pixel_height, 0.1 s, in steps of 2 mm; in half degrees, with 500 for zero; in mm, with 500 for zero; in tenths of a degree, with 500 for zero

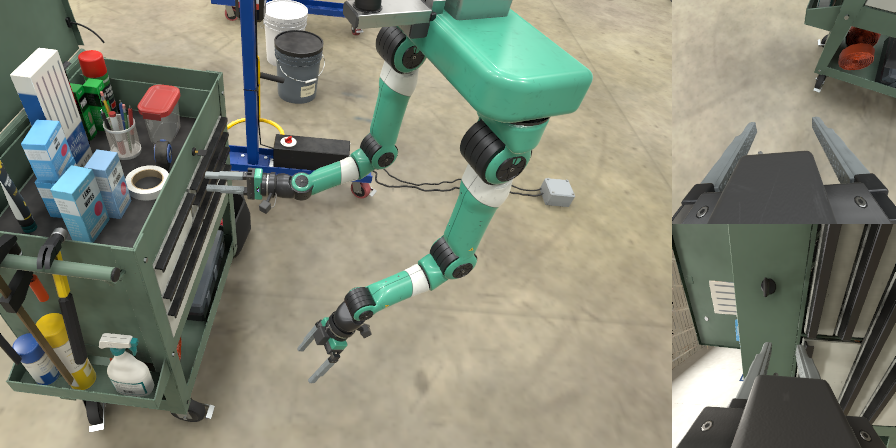R -255 915 998, -100 0 -2, 0 100 -1, 35. L 32 1159 611, -45 88 -17, -34 0 94, 80. Base. Camera 1853, 6 72 69, 100 -9 0

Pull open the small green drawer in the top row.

R204205451501485500500 L307362347500500500500 B500500500
